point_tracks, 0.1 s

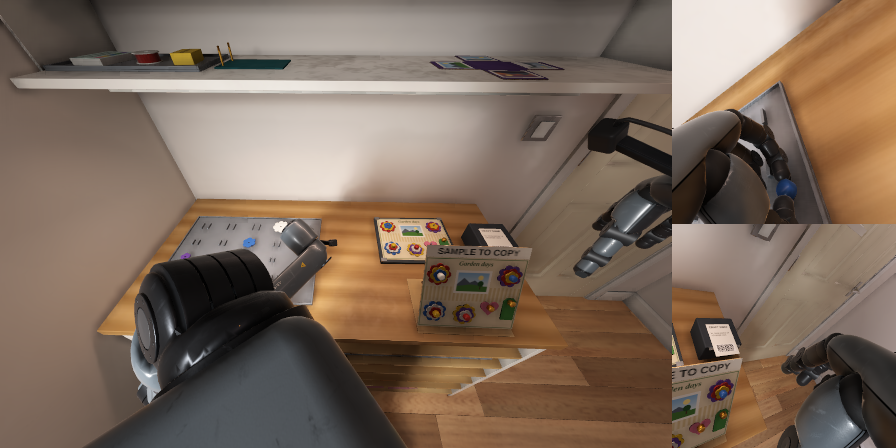R 360 30 304, 0 71 70, 81 -41 42, 96, tips 17 -13 122, 29 106 123, 6 107 125, -18 107 121. L -91 97 771, -1 72 69, 12 69 -72, 4, tips 17 -31 107, 25 -59 108, 6 -44 72, -13 -40 63. Base. Head 54 44. Camera 624, 0 -71 -70
0: (700.9, 166.0, 0.220)
1: (585.6, 265.9, 0.280)
2: (612.2, 226.9, 0.329)
3: (0.017, -0.013, 0.122)
4: (0.029, 0.106, 0.123)
5: (0.006, 0.107, 0.125)
6: (-0.018, 0.107, 0.121)
10: (305.6, 226.3, 0.688)
11: (308.7, 253.8, 0.762)
12: (308.5, 248.4, 0.779)
13: (0.017, -0.031, 0.107)
14: (0.025, -0.059, 0.108)
15: (0.006, -0.044, 0.072)
16: (-0.013, -0.040, 0.063)
base: (0.000, 0.000, 0.000)
head: (0.940, 0.776)

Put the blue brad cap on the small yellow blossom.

0: (701.3, 166.1, 0.220)
1: (585.8, 266.0, 0.280)
2: (612.5, 227.0, 0.329)
10: (311.8, 219.3, 0.675)
11: (314.1, 247.6, 0.751)
12: (314.0, 243.0, 0.766)
13: (0.018, -0.034, 0.105)
14: (0.025, -0.055, 0.107)
15: (0.006, -0.044, 0.069)
16: (-0.013, -0.040, 0.061)
